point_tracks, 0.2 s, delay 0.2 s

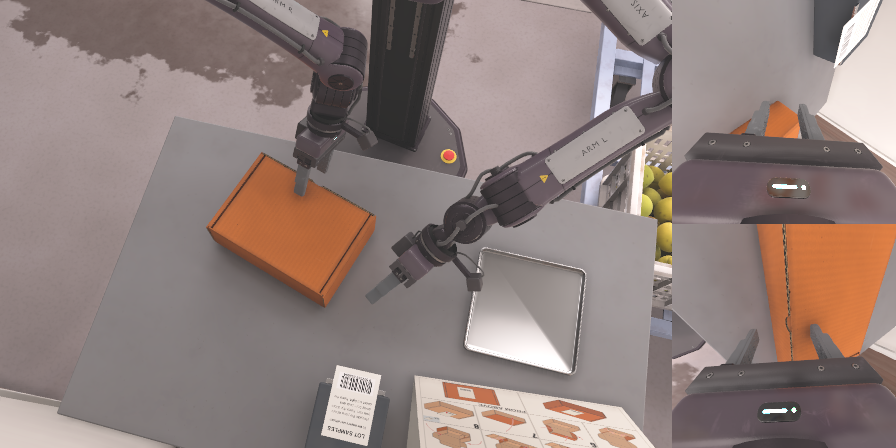R -46 -89 1158, -21 68 71, -48 56 -68, 75. L 76 116 1066, -64 59 48, -43 24 -87, 41. Base. Camera 1119, -2 -36 -93
0: (323.2, 126.1, 1.073)
1: (323.3, 163.8, 1.190)
2: (297.8, 189.2, 1.125)
10: (427.8, 250.4, 1.008)
11: (371.9, 295.8, 1.040)
12: (384.8, 284.0, 1.093)
base: (0.000, 0.000, 0.000)

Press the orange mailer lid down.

0: (323.3, 127.3, 1.076)
1: (323.5, 164.7, 1.193)
2: (298.1, 190.2, 1.129)
10: (432.3, 264.0, 1.027)
11: (383.4, 318.9, 1.024)
12: (388.7, 312.1, 1.078)
